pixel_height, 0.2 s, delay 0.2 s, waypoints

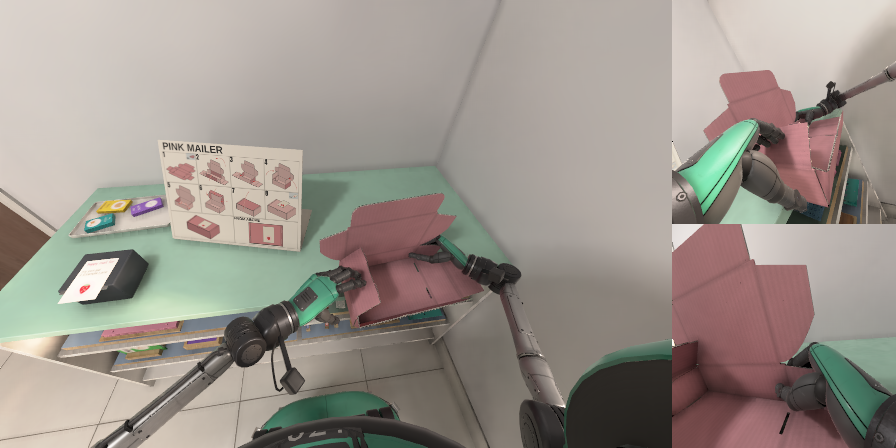R 227 528 379, -88 47 8, -17 -47 87, 0, tips 16 44 123, 21 59 127, 4 55 126, -12 65 121, -28 67 109. L 32 483 217, 58 76 28, -52 62 -59, 91, tips 15 6 125, 21 -99 126, 4 -99 126, -12 -100 122, -27 -95 107. Base. Head -8 42. Camera 573, 1 73 68, 100 -1 0

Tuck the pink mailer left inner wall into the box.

R409250043500506500500t502518493i499491497m500499499r500500501l500500500 L341293089500498501505t500503500i500495499m500497500r500497500l499494497 B500500500
